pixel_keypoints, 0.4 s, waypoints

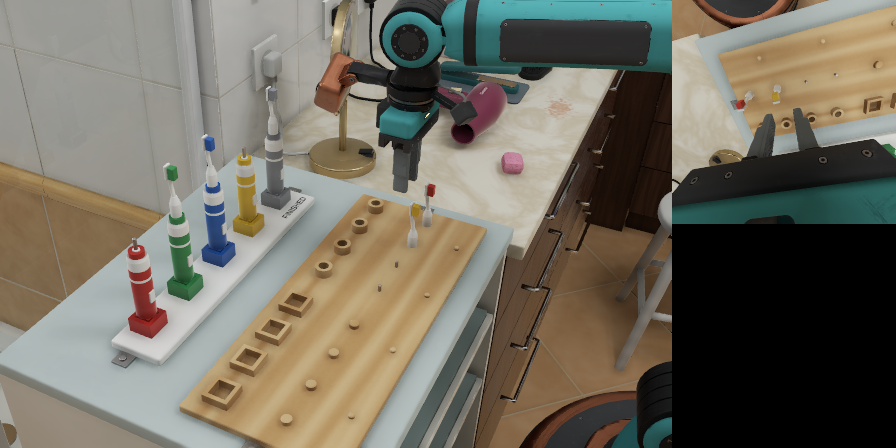R 101 -67 1154, -1 82 57, -45 51 -74, 27. Camera 735, 1 -82 -58

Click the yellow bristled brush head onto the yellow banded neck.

R585340515585438514573461515
